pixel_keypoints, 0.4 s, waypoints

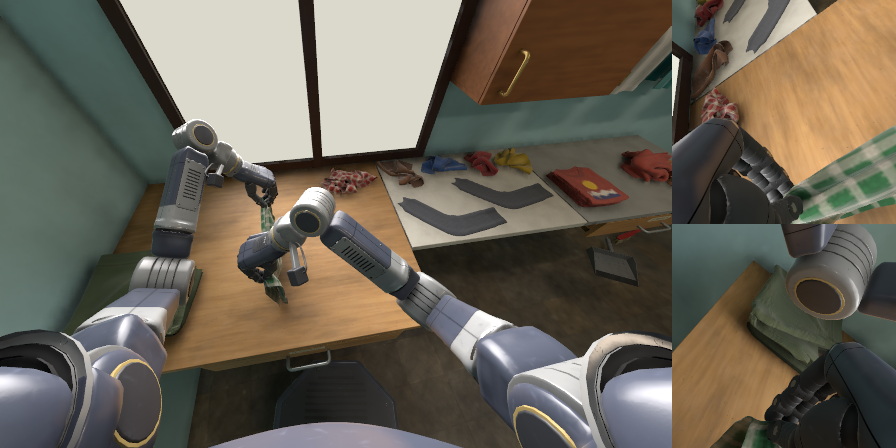R -169 122 520, -10 62 78, -99 2 -14, 0, tips 15 42 124, 22 52 126, 5 50 127, -13 47 121, -28 49 110. L -210 -61 663, -9 64 77, -95 18 -27, 0, tips 17 -42 123, 17 -56 125, 4 -51 125, -12 -48 122, -28 -50 109. Base. Head 0 52. Camera 1426, 0 -61 -79

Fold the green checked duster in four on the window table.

R439541553445580542437581540t506537479i497478489m499487493r500501500l500500500 L439426542437475532443473533t503467481i503520491m501509495r500500500l500500500 B500500500
